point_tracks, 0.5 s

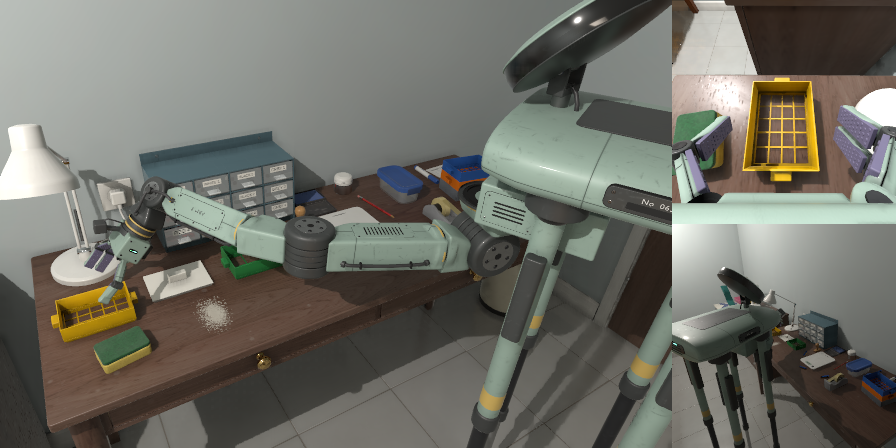R -520 133 1045, -61 79 8, -51 -47 72, 120. Base. Camera 770, 3 -85 -53
0: (128.3, 240.6, 1.036)
1: (101.8, 302.6, 0.995)
2: (91.9, 266.8, 1.096)
base: (0.000, 0.000, 0.000)

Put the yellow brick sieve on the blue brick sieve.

0: (129.8, 253.1, 1.049)
1: (103.6, 314.9, 1.007)
2: (93.7, 278.2, 1.108)
